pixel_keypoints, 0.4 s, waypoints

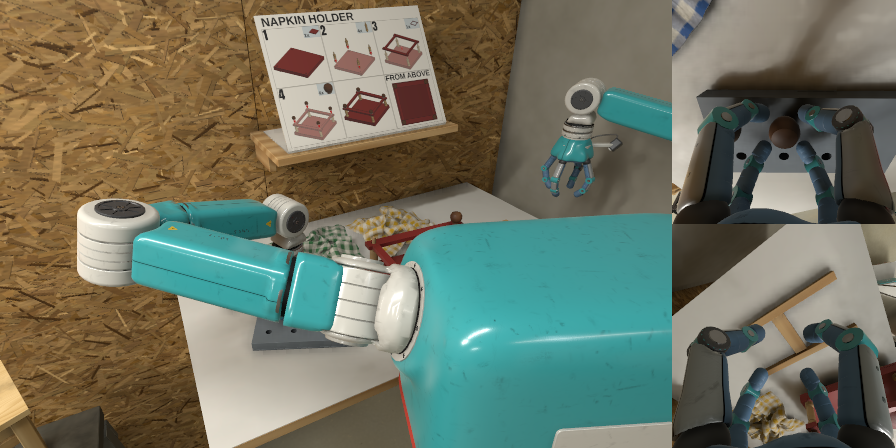R 542 -86 995, 4 87 49, -79 33 -52, 51, tips 0 -32 123, 32 0 123, 0 32 123, -32 0 123. L -85 173 860, 4 88 47, 69 -37 63, 40, tips 0 27 123, 27 0 123, 0 -27 123, -27 0 123. Base. Camera 603, -4 -87 -49

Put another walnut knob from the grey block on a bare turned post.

R736372500731440498718450502t500500500i500500500m500500500r500500500 L452551500466615495449633505t500492500i492500500m500508500r507500500 B500500500
